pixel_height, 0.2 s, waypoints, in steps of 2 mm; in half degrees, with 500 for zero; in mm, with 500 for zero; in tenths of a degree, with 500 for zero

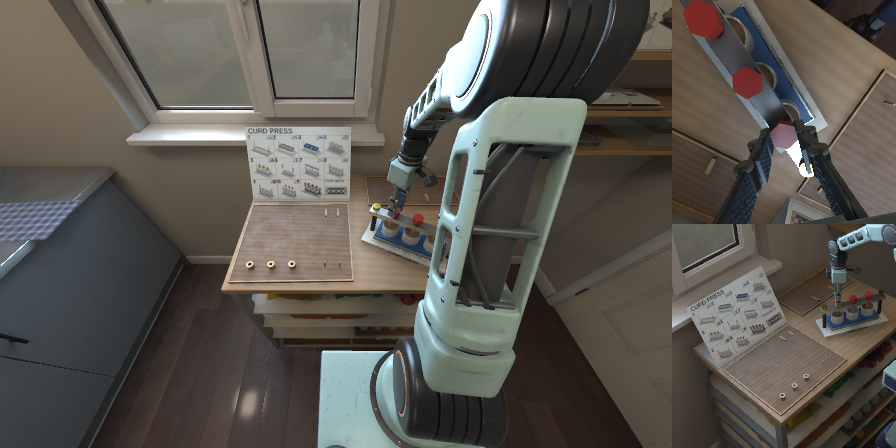R 196 519 516, 0 100 0, -70 0 -71, 30. Base. Camera 1562, 0 76 65, 100 0 0

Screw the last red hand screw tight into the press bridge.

R395207522500486500490 B500500500
